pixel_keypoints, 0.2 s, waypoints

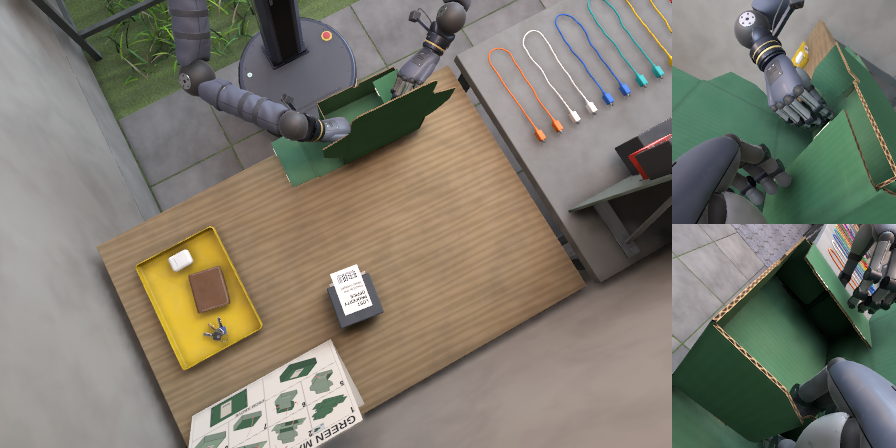R 10 -239 1207, 14 32 94, 89 -45 2, 0, tips 19 41 123, 22 54 125, 5 51 124, -12 50 120, -27 50 109. L 195 -352 1153, -2 62 78, 76 -50 42, 53, tips 15 -14 124, 21 -81 125, 4 -82 125, -13 -79 122, -27 -80 110. Base. Camera 1174, 0 -15 -99

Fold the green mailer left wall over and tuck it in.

R496346514498382513504377513t500525487i498485493m500495498r500499500l500500500 L574253503577305504556320502t501500500i500498500m500500500r500500500l500500500
